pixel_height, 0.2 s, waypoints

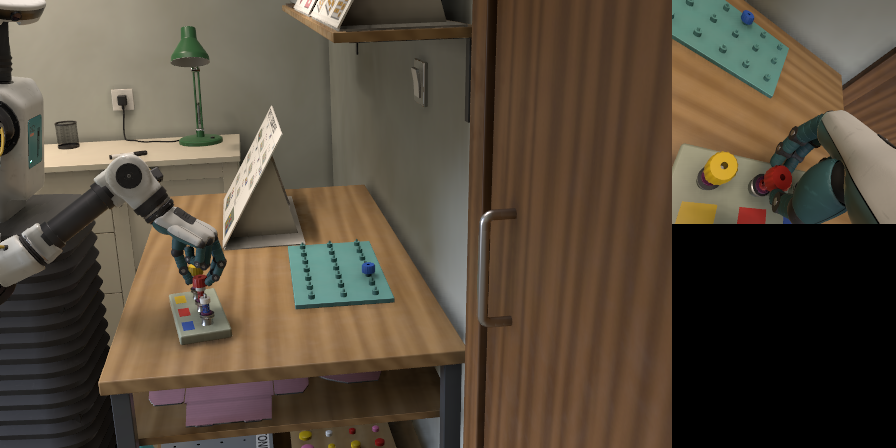R -264 509 1303, 0 100 1, 100 0 -3, 19, tips 10 29 124, 24 62 125, 6 65 126, -10 41 58, -21 40 53. Base. Camera 594, -1 30 95, 100 3 0

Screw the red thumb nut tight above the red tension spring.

R199276085499536500485t509518494i498492498m499490496r499501498l500501498 B500500500
